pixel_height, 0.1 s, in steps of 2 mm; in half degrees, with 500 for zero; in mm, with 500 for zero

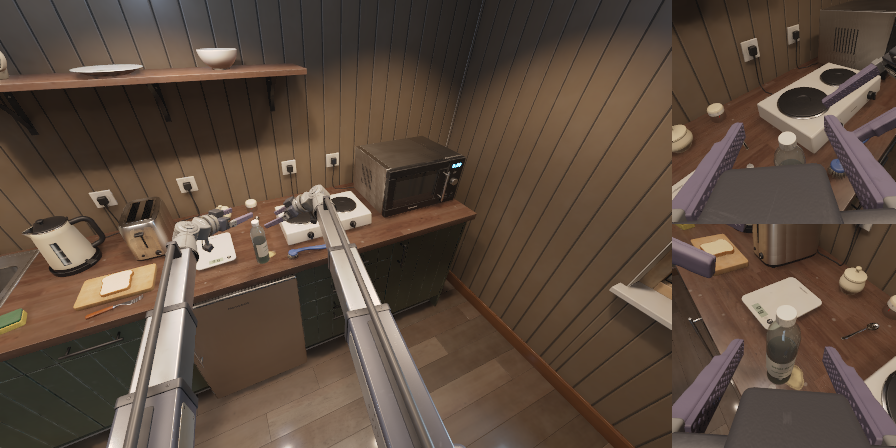R -251 610 855, -81 56 19, 23 0 97, 80. L -357 550 807, 31 31 90, 94 0 -33, 80. Camera 1767, 0 60 80, 100 0 0

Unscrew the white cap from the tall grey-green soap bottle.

R273223564 L240218594
